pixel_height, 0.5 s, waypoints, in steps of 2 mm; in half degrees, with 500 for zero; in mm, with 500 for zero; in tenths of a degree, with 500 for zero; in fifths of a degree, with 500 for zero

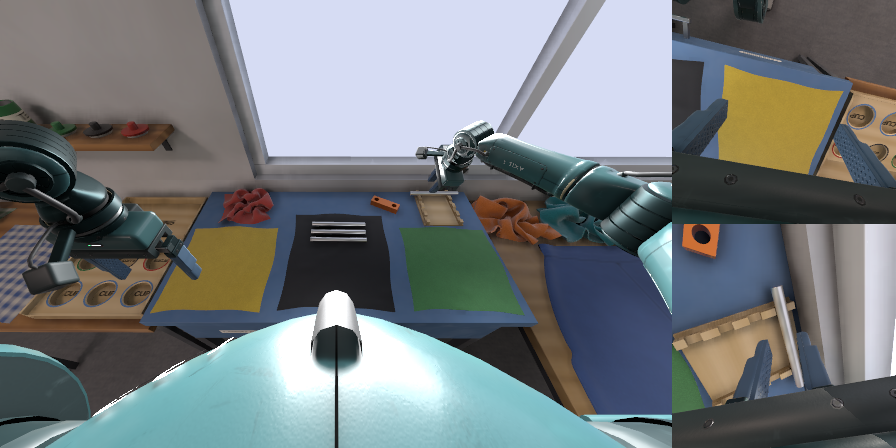R 298 437 546, 0 91 40, 0 -40 91, 27. L -296 331 186, 0 100 0, -100 0 0, 110. Base. Head 0 49. Camera 1320, 0 75 66, 100 0 0

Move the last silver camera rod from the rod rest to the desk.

R436190420501500500500 L156270495 B500500500
